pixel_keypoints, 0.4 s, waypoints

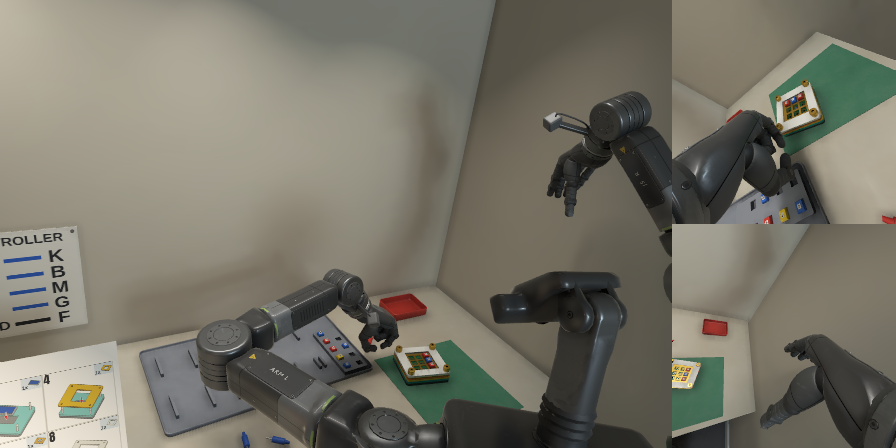R 464 -48 1008, -10 91 40, 14 -38 91, 96, tips 15 -12 123, 21 106 124, 4 106 125, -13 107 122, -28 104 102. L 100 305 1183, -6 91 41, -88 15 -46, 2, tips 18 -34 107, 19 -60 108, 6 -43 74, -10 -40 66, -21 -39 59. Base. Camera 1599, 10 -91 -39

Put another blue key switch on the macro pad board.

R740379501732479500715450500 L516634502510697505515693503t500499499i500501501m500500499r500500500l500500499 B499500500
